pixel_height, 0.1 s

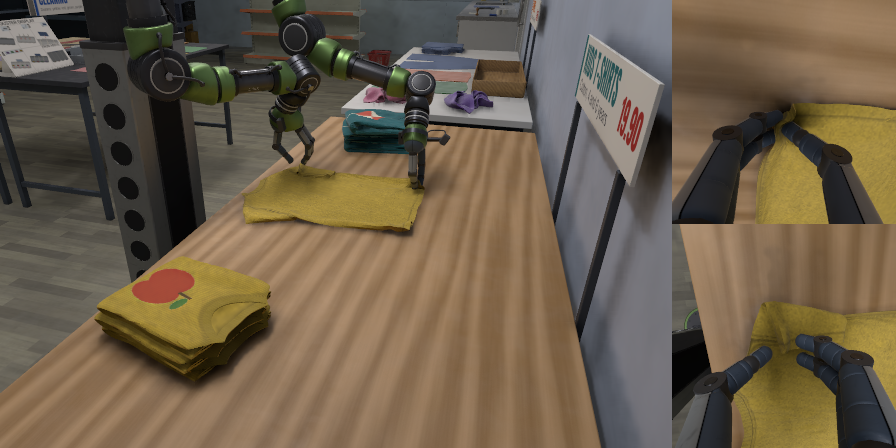R -104 450 1296, 21 97 15, 95 -16 -28, 25, tips 0 -22 146, 12 21 146, -12 21 147. L 208 486 1205, 6 100 -7, -30 -5 -95, 0, tips 0 5 146, 12 -10 148, -12 -12 147. Base. Camera 504, 0 45 89, 100 0 0

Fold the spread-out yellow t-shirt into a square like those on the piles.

R296157054500500500501t500500500i500500500m500500500 L414183015500500500500t500498499i500506498m500505500
